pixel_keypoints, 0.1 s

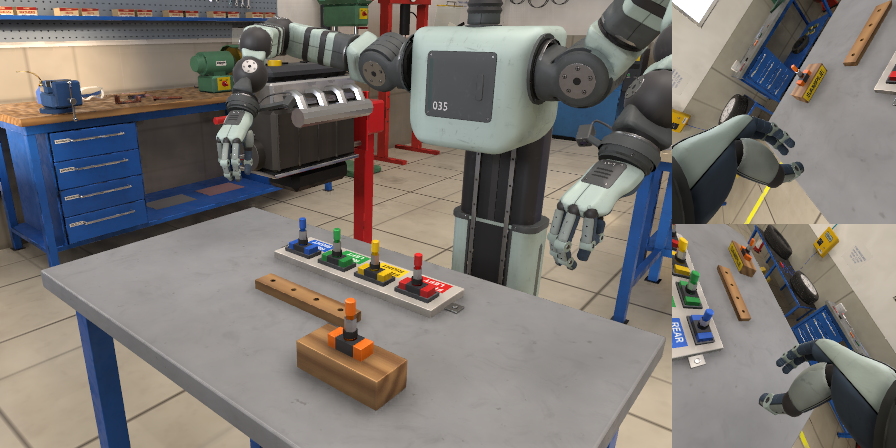R -184 -101 1063, 3 95 32, -30 31 -90, 40, tips 13 13 105, 20 66 105, 5 66 105, -8 34 55. L 287 37 658, 0 94 35, 84 -20 51, 20, tips 12 -23 104, 20 -55 105, 5 -55 105, -8 -34 55. Base. Camera 411, 0 -94 -34

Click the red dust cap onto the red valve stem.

R385321522400407523380419522t500500500i500499500m500499500r500500500 L752399500745541498727551502t500500500i500500500m500500500r500500499 B500500500
